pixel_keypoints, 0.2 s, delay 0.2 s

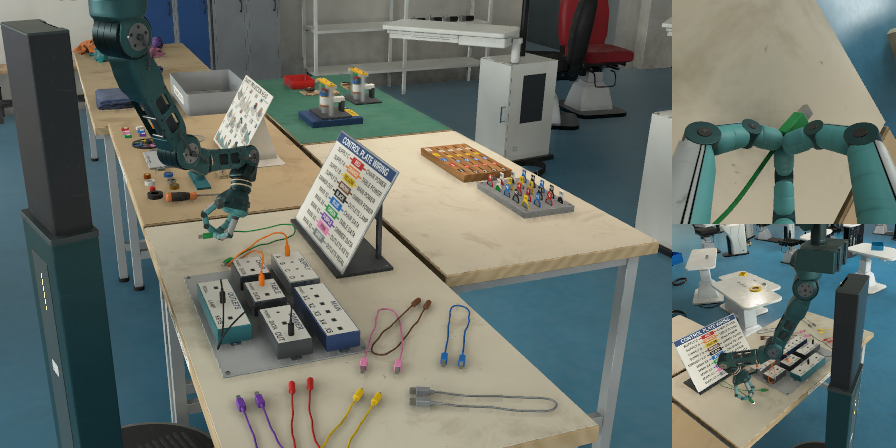R -353 32 2284, -56 79 26, -49 -57 66, 2, tips 0 -11 136, 7 4 133, -8 5 136. Base. Camera 1744, 0 -93 -37

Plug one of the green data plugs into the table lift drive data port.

R407461490387515492385510490t500505497i499499499m508495495 B500500500
